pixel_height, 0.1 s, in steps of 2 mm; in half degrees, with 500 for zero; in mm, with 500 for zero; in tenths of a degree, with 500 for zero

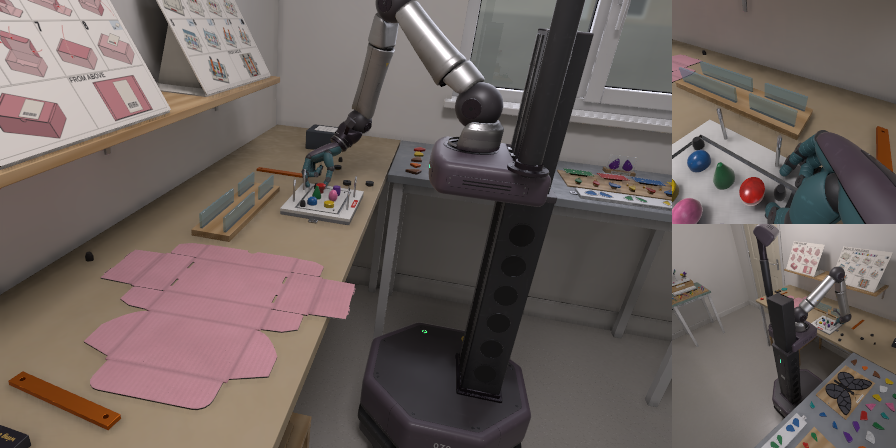R -24 481 1322, -3 87 -50, -100 0 5, 20, tips 15 22 124, 16 71 125, 6 43 73, -10 40 65, -21 39 58. Base. Camera 1294, 3 42 91, 100 -7 0

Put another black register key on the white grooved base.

R315180411500500500505t500497500i500503500m500500501r500500501l500500501 B500500500
